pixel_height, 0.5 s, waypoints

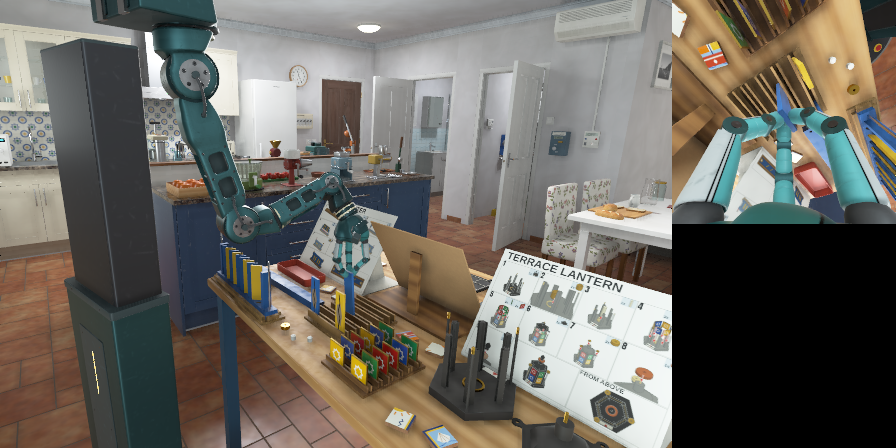R 46 407 1054, -1 100 -1, -91 0 42, 4, tips 0 -9 151, 13 7 153, -6 4 152. Base. Camera 589, 0 25 97, 100 -2 0

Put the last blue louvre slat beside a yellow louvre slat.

R314255183495491506496t500505497i486492493m510494494 B500500500
